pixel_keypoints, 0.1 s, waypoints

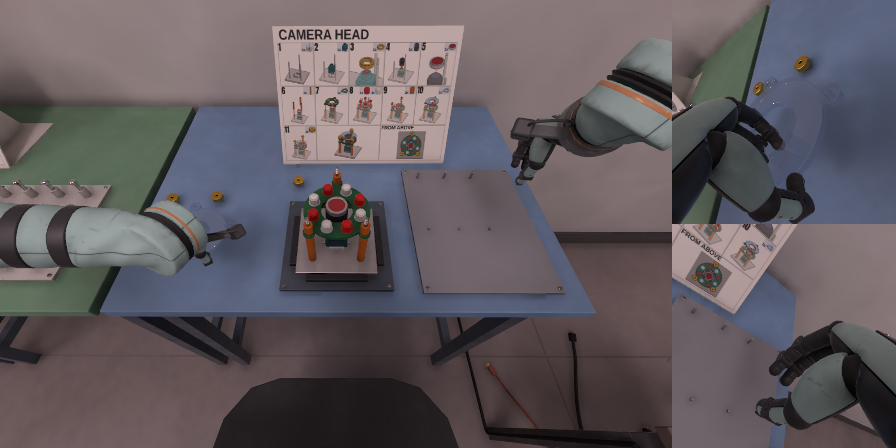R 286 -83 433, 0 58 82, 35 -77 54, 23, tips 13 22 105, 20 57 105, 5 57 105. L -251 49 531, 0 58 81, 58 66 -47, 16, tips 14 -19 91, 14 -58 92, 5 -37 53. Base. Head 0 48. Camera 509, 0 -58 -82

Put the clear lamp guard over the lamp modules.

R737307500t500500500i500501500m500501500 L345464475375532486373519476t501490496i502512495m500500500 B500500500 E498495
